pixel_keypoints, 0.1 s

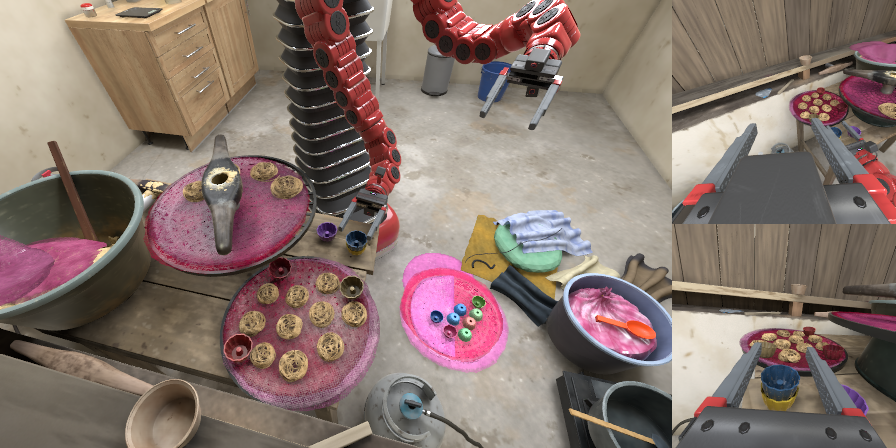R 51 17 775, -41 68 -60, -91 -29 29, 65. L 337 -210 592, -53 83 -19, -80 -41 45, 80. Camera 1353, -3 -67 -74

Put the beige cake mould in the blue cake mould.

R536463498535515497505501497 L695270498
